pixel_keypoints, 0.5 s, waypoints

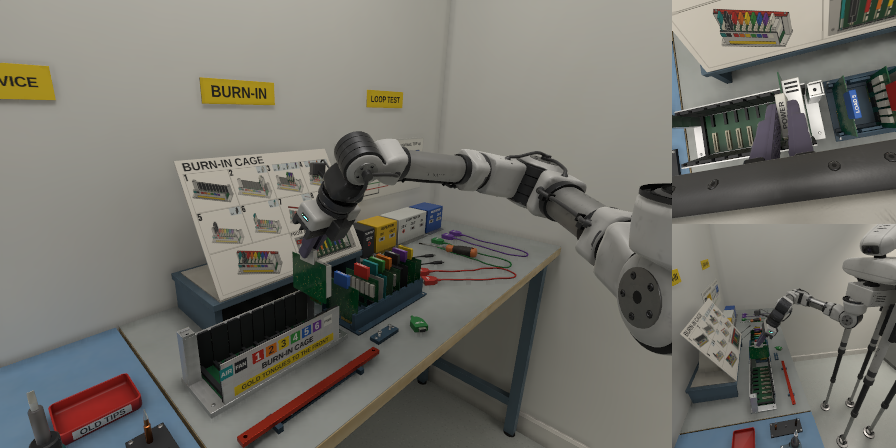R -53 49 701, -40 67 62, 71 -20 67, 9. Base. Camera 1311, 1 -96 -29

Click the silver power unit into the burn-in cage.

R497484511469549514477546505 B500501500
